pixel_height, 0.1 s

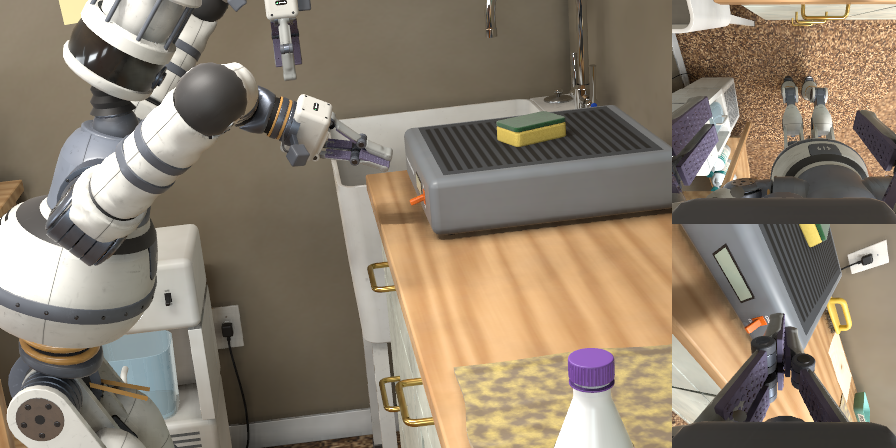R 21 450 1637, 89 46 5, 44 -81 -39, 0. L -113 348 1831, 0 100 0, 6 0 -100, 120. Camera 574, -3 32 95, 99 10 0

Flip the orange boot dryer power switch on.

R382181081479490497501 L289072225500500500500
